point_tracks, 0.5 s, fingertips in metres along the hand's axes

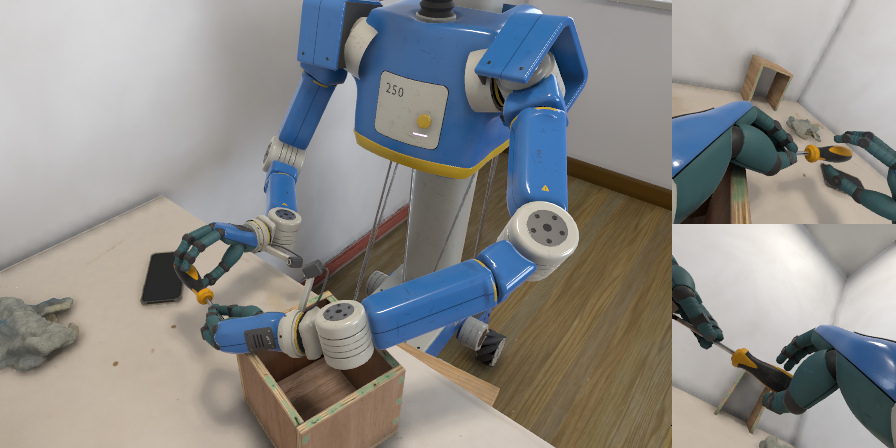R -245 85 872, -59 70 -40, -29 -65 -70, 45, tips 15 16 125, 24 77 125, 7 77 125. L -180 139 796, -53 -15 84, 83 -32 46, 0, tips 15 -42 123, 23 -51 124, 6 -52 125. Base. Camera 1443, 0 -81 -59
0: (239.2, 223.4, 0.920)
1: (201.6, 283.0, 0.895)
2: (183.0, 261.0, 0.849)
3 thumb: (0.015, 0.016, 0.125)
4 index: (0.024, 0.077, 0.125)
5 middle: (0.007, 0.077, 0.125)
10: (249.4, 337.4, 0.695)
11: (225.8, 309.3, 0.800)
12: (213.8, 314.4, 0.791)
13 thumb: (0.015, -0.042, 0.123)
14 index: (0.023, -0.051, 0.124)
15 middle: (0.006, -0.052, 0.125)
base: (0.000, 0.000, 0.000)

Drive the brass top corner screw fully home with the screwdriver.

0: (237.9, 224.3, 0.919)
1: (198.6, 282.1, 0.889)
2: (183.6, 264.1, 0.851)
3 thumb: (0.015, 0.024, 0.124)
4 index: (0.024, 0.073, 0.125)
5 middle: (0.007, 0.071, 0.125)
10: (250.8, 342.7, 0.702)
11: (226.5, 311.4, 0.805)
12: (214.8, 316.6, 0.796)
13 thumb: (0.015, -0.045, 0.122)
14 index: (0.023, -0.050, 0.124)
15 middle: (0.006, -0.050, 0.124)
